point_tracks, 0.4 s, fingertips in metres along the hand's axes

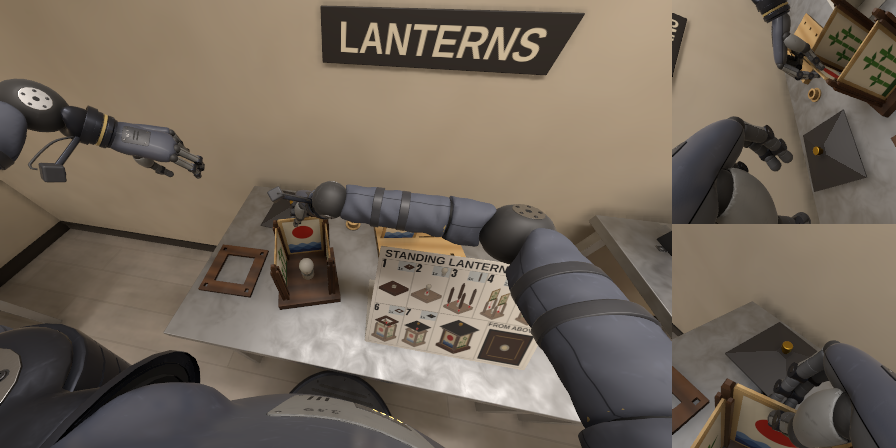R -112 -10 632, -37 62 70, -16 -78 61, 0, tips 15 40 125, 23 55 125, 6 55 126, -10 41 58, -21 38 54. L -367 -125 536, -3 25 97, -100 7 -5, 50, tips 15 -14 124, 23 -80 125, 6 -79 125, -10 -40 66, -21 -39 60. Base. Head 12 50. Camera 705, 0 -64 -77
0: (307.1, 188.9, 0.549)
1: (295.4, 222.4, 0.626)
2: (295.0, 216.9, 0.638)
3 thumb: (0.015, 0.040, 0.125)
4 index: (0.023, 0.055, 0.125)
5 middle: (0.006, 0.055, 0.126)
6 ring: (-0.010, 0.041, 0.058)
7 little: (-0.021, 0.038, 0.054)
10: (141.6, 140.4, 0.420)
11: (166.5, 171.8, 0.534)
12: (196.8, 170.2, 0.538)
13 thumb: (0.015, -0.014, 0.124)
14 index: (0.023, -0.080, 0.125)
15 middle: (0.006, -0.079, 0.125)
16 ring: (-0.010, -0.040, 0.066)
17 little: (-0.021, -0.039, 0.060)
base: (0.000, 0.000, 0.000)
head: (0.211, 0.881)

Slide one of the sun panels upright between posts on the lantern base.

0: (308.2, 196.3, 0.567)
1: (296.7, 227.9, 0.645)
2: (296.3, 222.5, 0.657)
3 thumb: (0.017, 0.056, 0.119)
4 index: (0.022, 0.049, 0.123)
5 middle: (0.005, 0.047, 0.122)
6 ring: (-0.010, 0.041, 0.057)
7 little: (-0.020, 0.038, 0.054)
10: (141.5, 140.4, 0.420)
11: (166.5, 171.7, 0.534)
12: (196.6, 170.1, 0.538)
13 thumb: (0.015, -0.015, 0.124)
14 index: (0.024, -0.080, 0.125)
16 ring: (-0.010, -0.040, 0.065)
head: (0.209, 0.881)
